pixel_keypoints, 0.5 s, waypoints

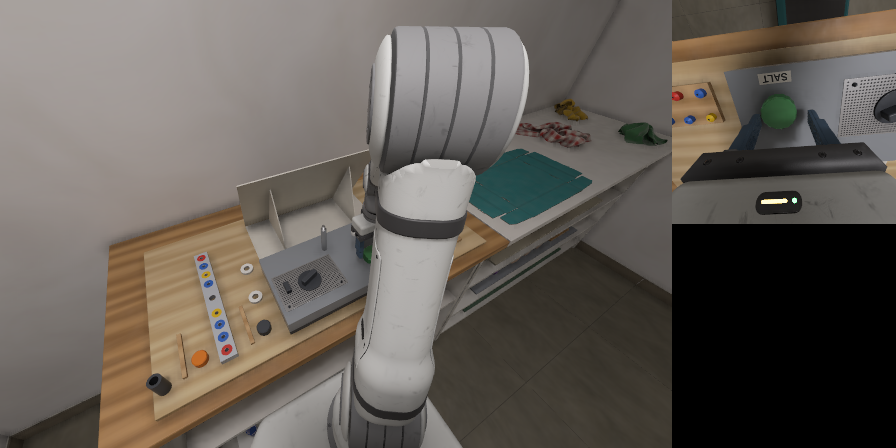R 97 65 731, 0 72 70, -88 33 -33, 67. Base. Camera 660, 0 -73 -69

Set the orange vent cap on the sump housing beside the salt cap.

R466520347478556380463588349 B500500500
